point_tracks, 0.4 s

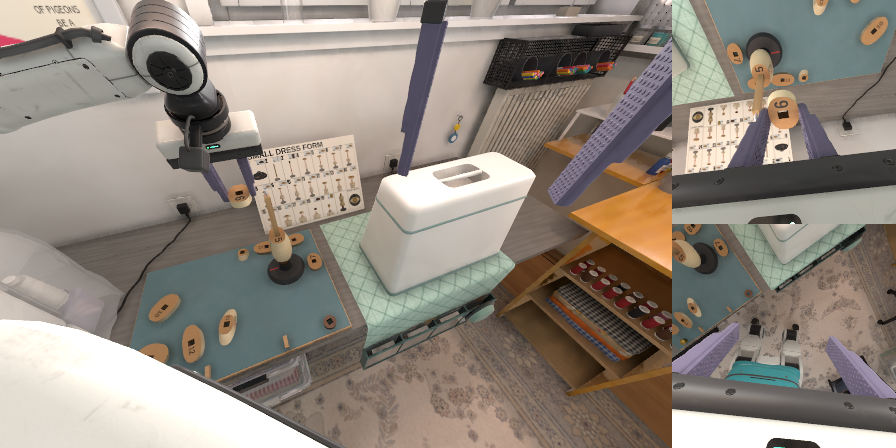R 138 -49 215, 0 71 70, 94 25 -25, 128. L -199 -66 457, -13 41 90, -93 25 -25, 41. Base. Camera 633, 0 -71 -70
0: (571.9, -6.7, 0.131)
1: (401.1, 158.8, 0.233)
2: (571.3, 188.2, 0.197)
10: (217.2, 148.6, 0.348)
11: (221.3, 193.8, 0.449)
12: (252.7, 187.3, 0.464)
base: (0.000, 0.000, 0.000)

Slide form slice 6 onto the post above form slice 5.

0: (572.0, -6.8, 0.131)
1: (401.1, 158.9, 0.233)
2: (571.4, 188.2, 0.197)
10: (227.5, 144.5, 0.359)
11: (230.4, 189.3, 0.460)
12: (258.6, 183.5, 0.475)
